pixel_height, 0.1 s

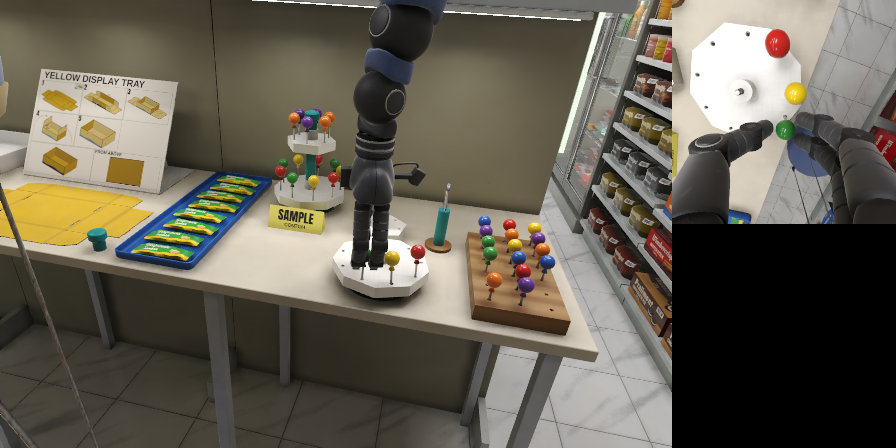R 69 395 658, 0 100 0, 3 0 -100, 28, tips 0 -26 176, 15 25 178, -15 24 178. Base. Camera 464, 2 46 89, 100 -5 0

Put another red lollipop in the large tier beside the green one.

R365240091500500500501t500499500i500500500m500500500 B500500500
